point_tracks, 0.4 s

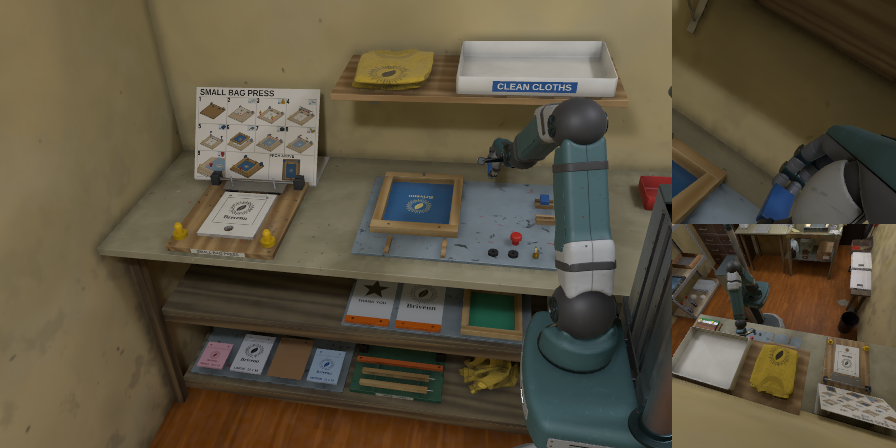R 435 -156 1700, -9 53 84, 16 -83 54, 30, tips 16 24 124, 21 69 125, 4 69 125. Base. Camera 1004, -7 -82 -57
0: (504.9, 139.3, 1.598)
1: (490.8, 174.2, 1.686)
2: (491.1, 160.2, 1.713)
3: (0.016, 0.024, 0.124)
4: (0.021, 0.069, 0.125)
5: (0.004, 0.069, 0.125)
base: (0.000, 0.000, 0.000)

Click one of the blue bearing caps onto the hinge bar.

0: (504.7, 139.3, 1.599)
1: (490.6, 172.1, 1.690)
2: (490.9, 162.2, 1.709)
3: (0.017, 0.045, 0.118)
4: (0.020, 0.055, 0.121)
5: (0.004, 0.060, 0.122)
base: (0.102, 0.000, 0.001)
